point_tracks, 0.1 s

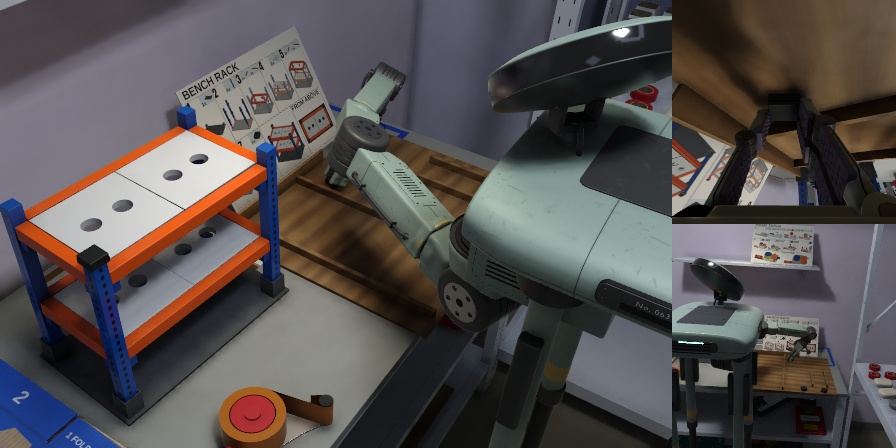R -1 -118 1737, -47 83 31, 52 55 -66, 31. Base. Camera 1043, 2 -78 -63
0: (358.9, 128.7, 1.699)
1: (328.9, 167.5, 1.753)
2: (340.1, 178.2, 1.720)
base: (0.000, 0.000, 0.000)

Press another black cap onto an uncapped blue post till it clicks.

0: (359.2, 121.6, 1.687)
1: (330.0, 161.7, 1.738)
2: (339.3, 170.6, 1.711)
